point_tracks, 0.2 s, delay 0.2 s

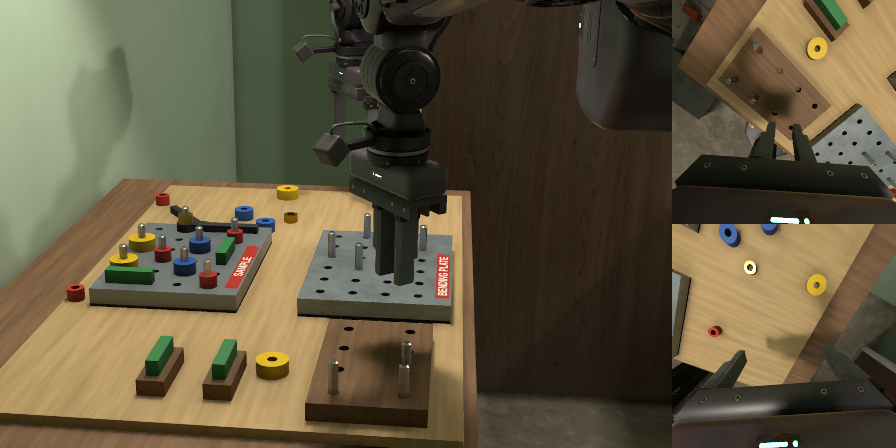R 30 -137 1627, 0 94 33, -40 -30 87, 110. L 62 47 1083, -1 94 33, -54 -28 80, 24. Base. Camera 523, 0 -94 -33
0: (354.6, 62.6, 1.588)
1: (371.4, 147.0, 1.571)
2: (337.7, 128.4, 1.684)
10: (396.3, 158.1, 1.043)
11: (381.7, 260.5, 1.100)
12: (405.5, 273.5, 1.066)
base: (0.000, 0.000, 0.000)

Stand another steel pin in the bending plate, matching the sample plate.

0: (354.7, 62.6, 1.588)
1: (371.5, 147.0, 1.571)
2: (337.8, 128.5, 1.683)
10: (409.0, 195.0, 0.991)
11: (393.3, 300.9, 1.048)
12: (418.8, 315.6, 1.013)
